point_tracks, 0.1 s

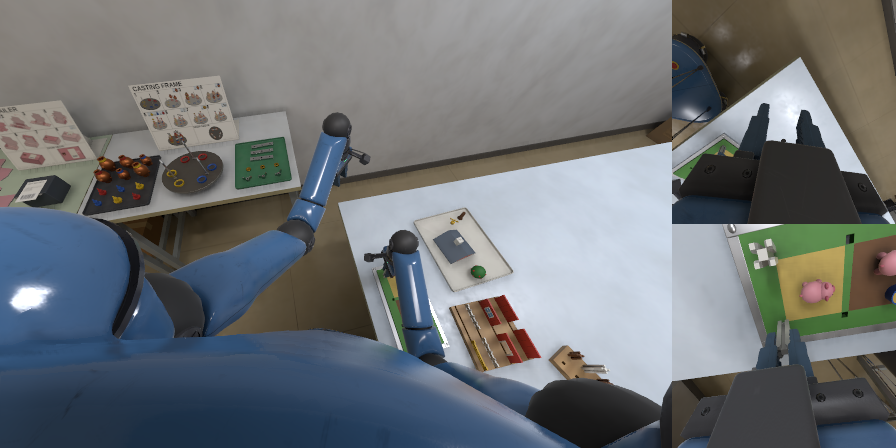R 189 172 817, 0 53 85, 23 83 -51, 15. L 13 -165 809, 5 43 90, 53 -78 34, 36. Base. Camera 850, 0 -53 -85
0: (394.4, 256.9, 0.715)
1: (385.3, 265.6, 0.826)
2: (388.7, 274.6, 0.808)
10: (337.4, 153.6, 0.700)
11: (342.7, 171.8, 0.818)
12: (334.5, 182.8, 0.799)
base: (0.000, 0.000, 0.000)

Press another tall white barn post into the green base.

0: (394.4, 256.4, 0.717)
1: (384.7, 263.3, 0.832)
2: (389.5, 276.2, 0.806)
10: (337.6, 153.4, 0.701)
11: (342.8, 171.6, 0.819)
12: (334.6, 182.6, 0.800)
